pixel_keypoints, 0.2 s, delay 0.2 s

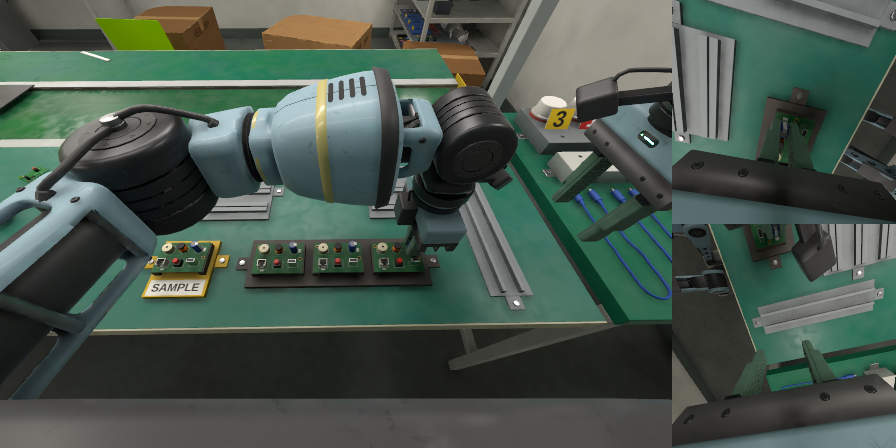R 302 -14 309, 0 58 82, -1 -82 58, 50. L 129 34 417, 0 58 82, 2 82 -58, 11. Base. Head 0 54. Camera 398, 0 -58 -81

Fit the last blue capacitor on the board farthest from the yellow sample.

L597457507578548493572512514 B500500500
